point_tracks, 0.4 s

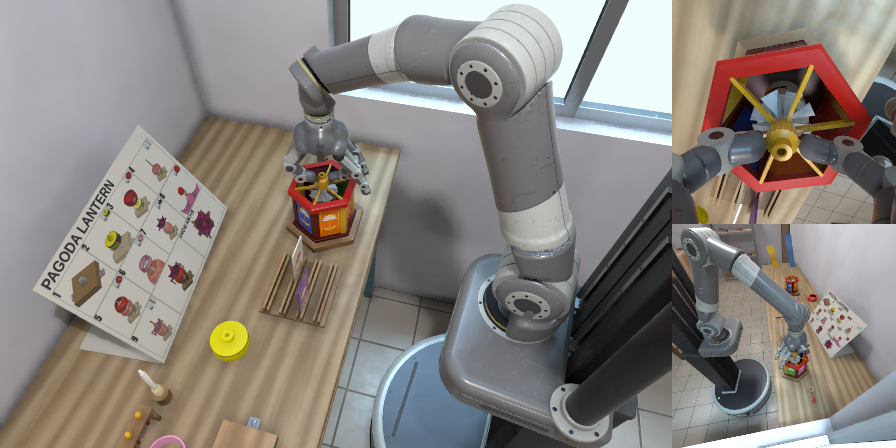R -29 -101 1103, 2 61 80, 100 -3 0, 26, tips 0 -27 157, 30 95 176, 0 22 159, -30 95 176. Base. Camera 970, -2 -61 -79
0: (319.7, 138.9, 1.007)
1: (311.9, 178.6, 1.103)
2: (332.1, 178.0, 1.103)
3: (0.000, -0.027, 0.157)
4: (0.030, 0.095, 0.176)
5: (0.000, 0.022, 0.159)
6: (-0.030, 0.095, 0.176)
base: (0.000, 0.000, 0.000)

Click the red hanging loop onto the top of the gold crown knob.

0: (319.6, 137.9, 1.005)
1: (311.4, 177.7, 1.101)
2: (332.4, 177.2, 1.101)
3: (0.000, -0.027, 0.158)
4: (0.030, 0.115, 0.165)
5: (0.000, 0.023, 0.159)
6: (-0.030, 0.117, 0.163)
